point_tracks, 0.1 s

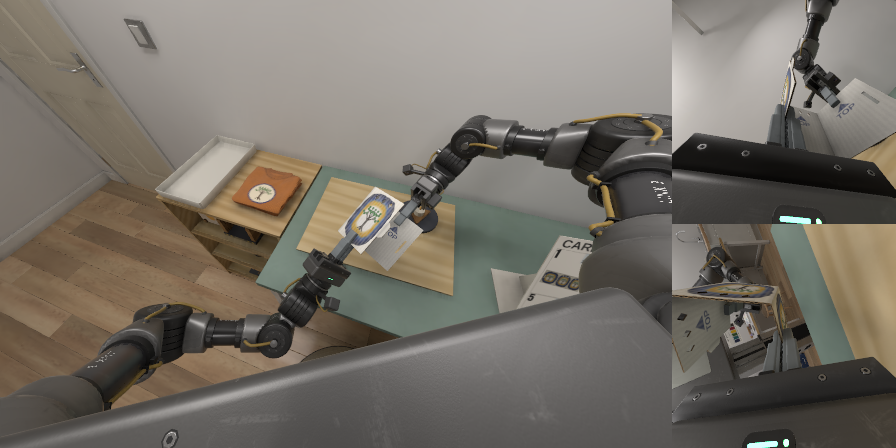R 172 -8 606, -65 76 7, 32 18 93, 1. L 40 29 521, 62 -79 -4, 57 41 71, 2. Base. Camera 688, 0 -58 -81
0: (428.4, 185.8, 0.598)
1: (398.2, 219.3, 0.596)
2: (398.6, 220.8, 0.616)
10: (320.4, 275.8, 0.526)
11: (354.4, 237.4, 0.529)
12: (349.6, 233.9, 0.513)
base: (0.000, 0.000, 0.000)

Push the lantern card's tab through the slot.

0: (427.6, 184.0, 0.593)
1: (396.9, 217.4, 0.592)
2: (398.1, 219.6, 0.610)
10: (322.5, 276.0, 0.534)
11: (355.3, 237.6, 0.537)
12: (351.9, 235.4, 0.520)
